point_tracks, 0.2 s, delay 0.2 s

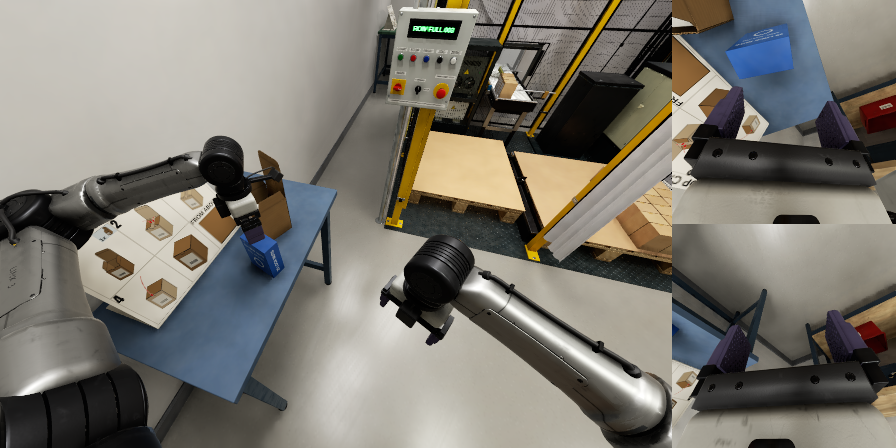R 145 179 453, 0 68 74, 72 51 -47, 94. L -212 0 561, 0 68 74, 54 62 -57, 90. Base. Camera 660, 0 -68 -74
0: (426.4, 285.0, 0.364)
1: (384.7, 295.1, 0.479)
2: (435.4, 335.4, 0.426)
10: (231.5, 183.2, 0.472)
11: (255.6, 237.6, 0.529)
12: (240.8, 209.7, 0.592)
base: (0.000, 0.000, 0.000)

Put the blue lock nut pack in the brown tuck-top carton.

0: (426.4, 284.9, 0.364)
1: (384.7, 295.1, 0.479)
2: (435.4, 335.4, 0.426)
10: (236.3, 190.5, 0.512)
11: (244.3, 240.9, 0.568)
12: (256.5, 213.5, 0.633)
